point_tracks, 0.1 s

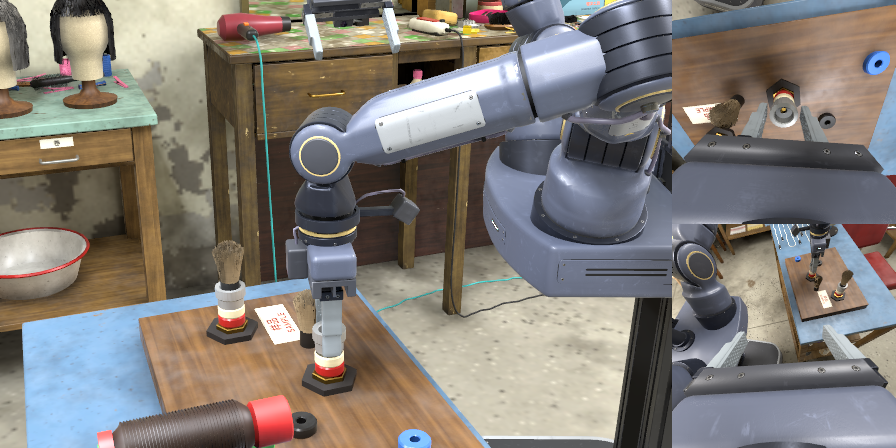R 32 -272 1308, 19 87 -45, -98 12 -18, 110. L -9 124 974, 0 92 39, 13 38 -91, 47. Base. Camera 587, 0 -92 -39
0: (340.3, -12.9, 1.362)
1: (396.6, 42.0, 1.320)
2: (314.2, 49.2, 1.296)
10: (326.6, 235.2, 0.928)
11: (331.2, 346.8, 0.943)
12: (323.8, 317.4, 1.005)
base: (0.000, 0.000, 0.000)

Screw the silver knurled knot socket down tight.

0: (340.3, -12.8, 1.362)
1: (396.6, 42.0, 1.320)
2: (314.2, 49.2, 1.296)
10: (326.5, 235.2, 0.928)
11: (345.5, 343.6, 0.950)
12: (310.3, 320.1, 0.999)
